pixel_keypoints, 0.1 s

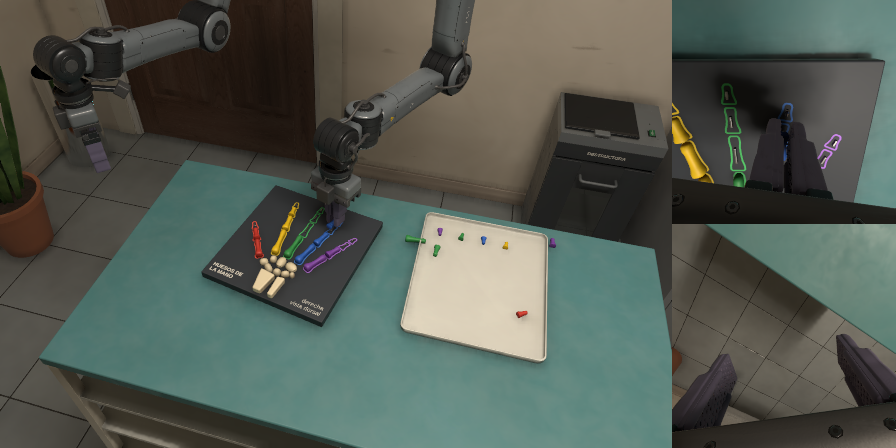R -495 -150 1131, 0 70 71, 46 63 -62, 94. L -1 -15 1190, -1 70 71, 80 43 -42, 9. Base. Camera 892, 0 -70 -72

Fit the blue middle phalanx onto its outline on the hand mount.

R242316500 L499430505502495506495489503
